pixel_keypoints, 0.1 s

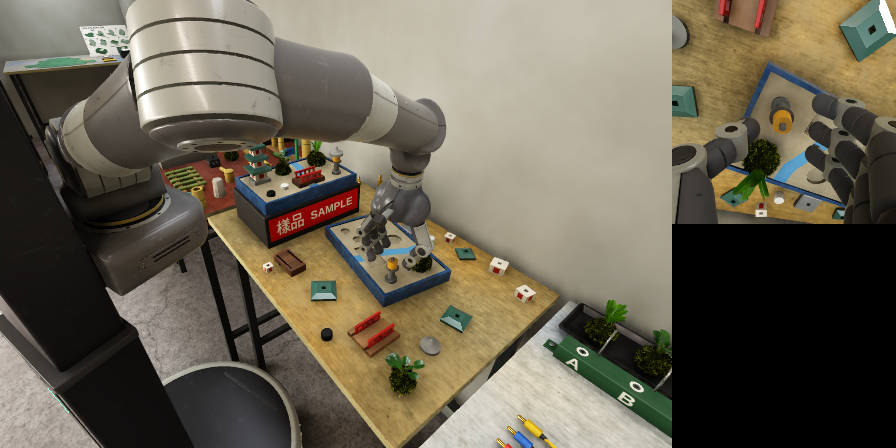R 125 63 745, -3 81 59, -78 -39 49, 49, tips 0 -37 176, 30 36 178, 0 36 178, -30 35 179. Base. Camera 581, 0 -83 -56

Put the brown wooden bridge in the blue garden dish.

R552459496566546481525513511t500478500i500521500m500521500r500522500 B500500500
